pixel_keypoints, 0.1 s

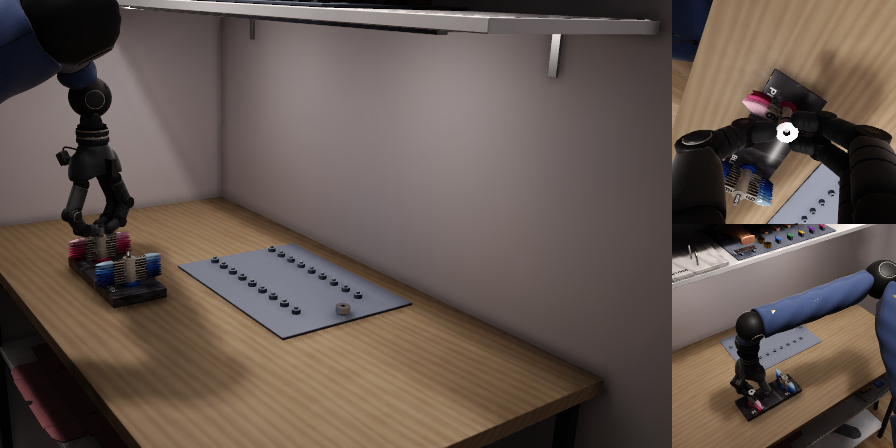R -464 17 1465, -3 96 29, 44 -25 86, 12, tips 0 -19 158, 15 16 159, -15 16 159. Base. Camera 534, 3 -96 -29

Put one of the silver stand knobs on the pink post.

R260424500260515504267511496t500504498i500495498m500496499 B500500500
